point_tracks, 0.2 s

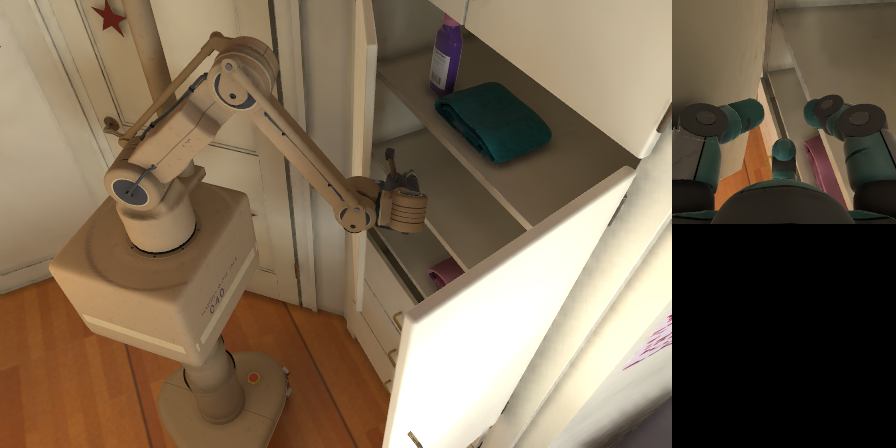R 137 -83 1248, -2 -26 96, 96 27 10, 37, tips 0 -29 119, 25 14 119, -25 14 119. Camera 2171, -1 -67 -74
0: (399.9, 199.3, 1.133)
1: (381.3, 184.8, 1.245)
2: (404.0, 191.5, 1.251)
3: (0.000, -0.029, 0.119)
4: (0.025, 0.014, 0.119)
5: (-0.025, 0.014, 0.119)

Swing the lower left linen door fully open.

0: (380.3, 192.9, 1.144)
1: (361.3, 179.4, 1.256)
2: (384.1, 185.6, 1.264)
3: (0.000, -0.030, 0.120)
4: (0.025, 0.015, 0.118)
5: (-0.024, 0.014, 0.119)
